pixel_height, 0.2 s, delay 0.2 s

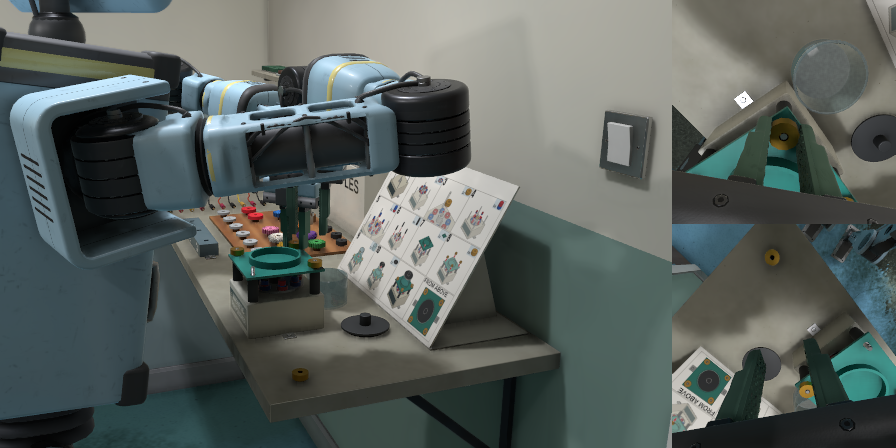R -40 309 1092, 0 100 0, -99 0 14, 35. L -72 401 1313, 0 100 1, 89 0 -45, 23. Base. Camera 529, 0 27 96, 100 -1 0

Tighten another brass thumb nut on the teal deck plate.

R308225220 L294241127499605502495
